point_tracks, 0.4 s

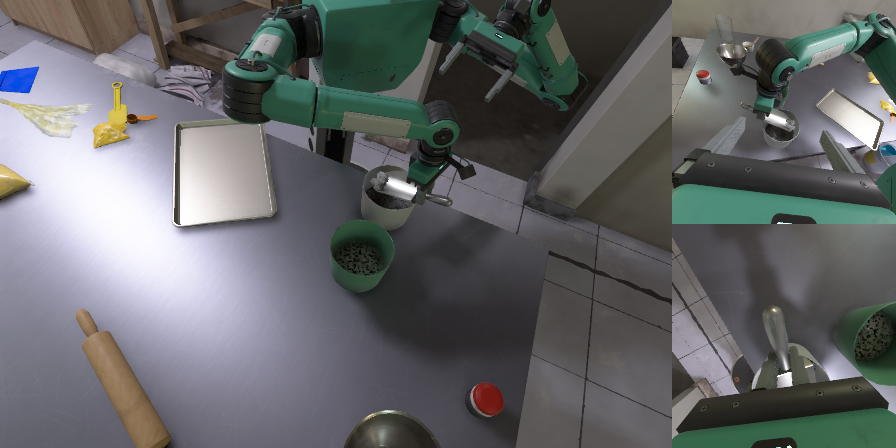R 211 -67 936, 3 63 77, -66 60 -46, 17. L 289 -315 863, -62 78 7, -74 -61 28, 110. Camera 1786, 8 -55 -83
0: (430.9, 157.0, 0.843)
1: (426.9, 190.9, 0.945)
2: (418.4, 199.5, 0.928)
10: (500.6, 36.5, 0.854)
11: (441.5, 66.3, 0.881)
12: (490.6, 96.0, 0.844)

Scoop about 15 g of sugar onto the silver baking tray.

0: (448.8, 165.3, 0.823)
1: (429.8, 193.3, 0.932)
2: (425.2, 198.1, 0.922)
10: (500.7, 36.4, 0.855)
11: (441.6, 66.3, 0.882)
12: (490.7, 95.9, 0.845)
